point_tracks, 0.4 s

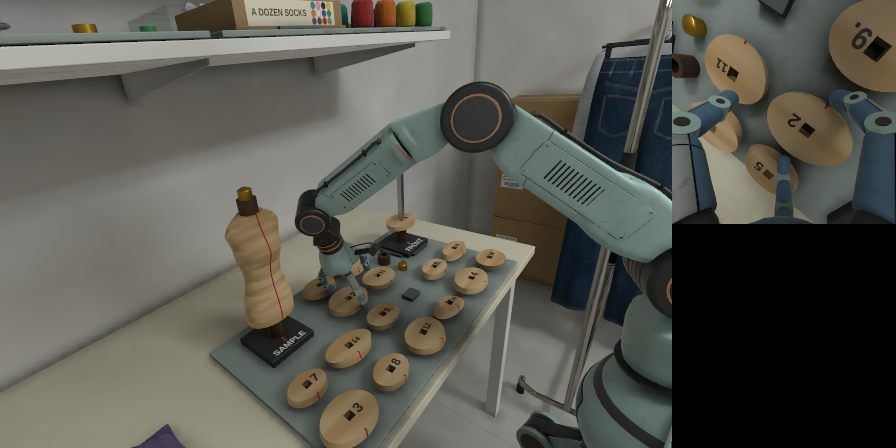R 43 152 877, 35 70 62, -56 69 -45, 106, tips 0 -61 147, 53 30 147, -53 31 147. Base. Camera 569, -10 -90 -41
0: (335.3, 253.0, 0.802)
1: (365.4, 265.2, 0.906)
2: (338.0, 304.1, 0.848)
3: (0.000, -0.061, 0.147)
4: (0.053, 0.030, 0.147)
5: (-0.053, 0.031, 0.147)
base: (0.000, 0.000, 0.000)

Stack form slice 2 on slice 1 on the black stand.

0: (335.9, 257.7, 0.807)
1: (363.3, 272.8, 0.905)
2: (341.2, 304.3, 0.859)
3: (0.000, -0.049, 0.147)
4: (0.042, 0.024, 0.147)
5: (-0.042, 0.024, 0.147)
